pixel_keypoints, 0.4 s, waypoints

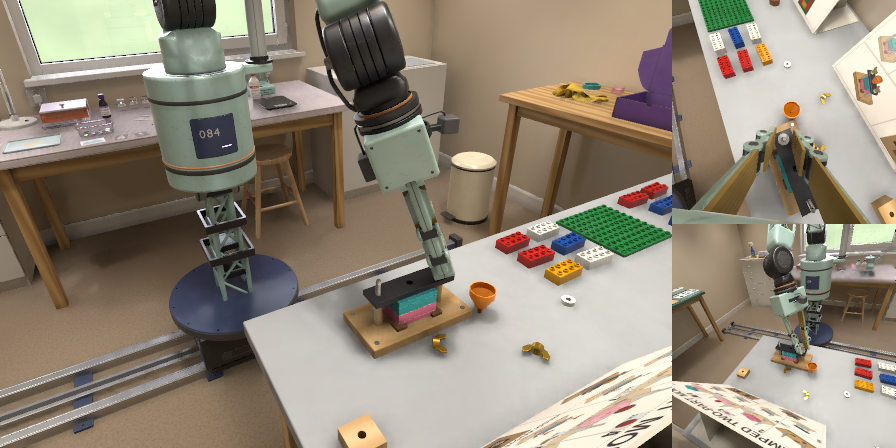R 165 53 697, 38 81 44, -5 50 -87, 32. Camera 500, -3 -87 -49

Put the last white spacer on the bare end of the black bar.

R591441492609521497616552486
